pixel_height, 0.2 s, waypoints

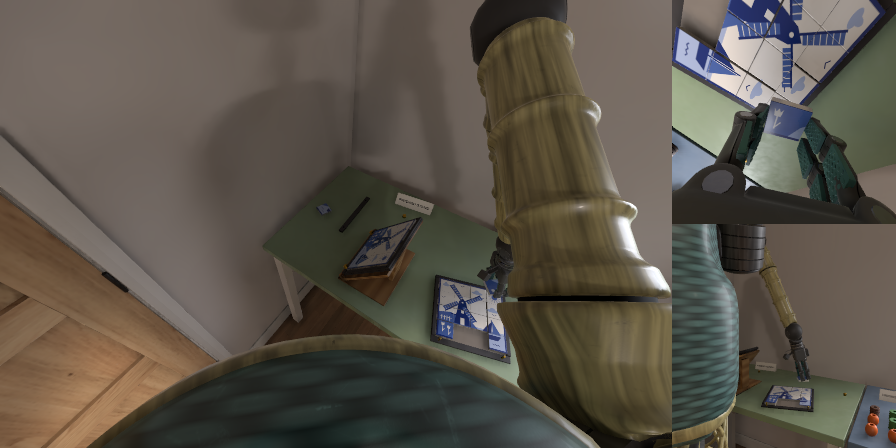R 507 786 406, 26 96 3, -4 -2 100, 49. Camera 883, 0 77 64, 100 0 0

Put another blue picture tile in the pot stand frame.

R495291097499539500494
